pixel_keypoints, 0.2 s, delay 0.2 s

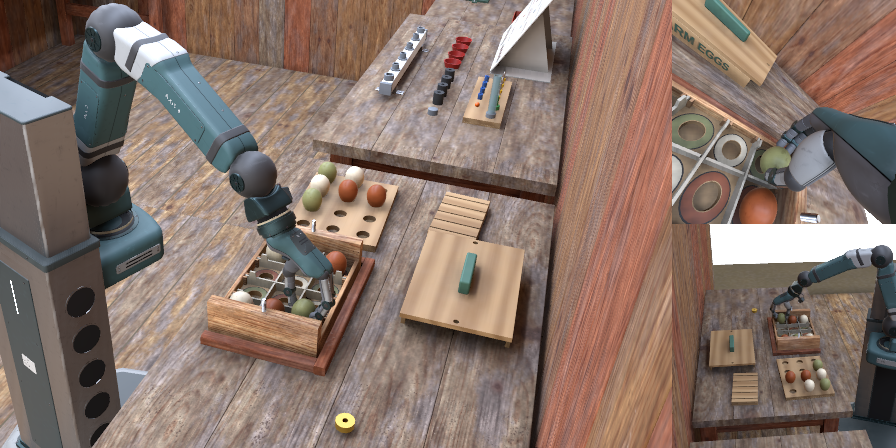R -50 135 1250, -11 88 47, 85 33 -42, 33, tips 15 22 124, 21 70 125, 4 71 125. Base. Camera 858, 6 -84 -54

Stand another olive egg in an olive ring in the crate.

R476534507460621503479633508t500512498i500492498m500495498 B500500500
